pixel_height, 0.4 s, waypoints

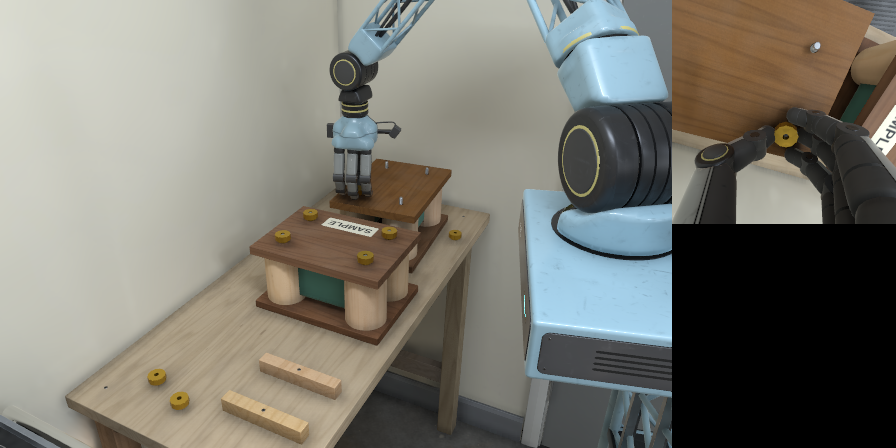R 32 581 1290, 1 100 0, -20 0 -98, 25, tips 0 -22 175, 30 12 175, 0 26 178, -30 13 175. Base. Camera 754, -1 47 88, 100 3 0

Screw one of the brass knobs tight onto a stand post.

R355185175500596499486t500509497i500503501m500490498r500504501 B500500500
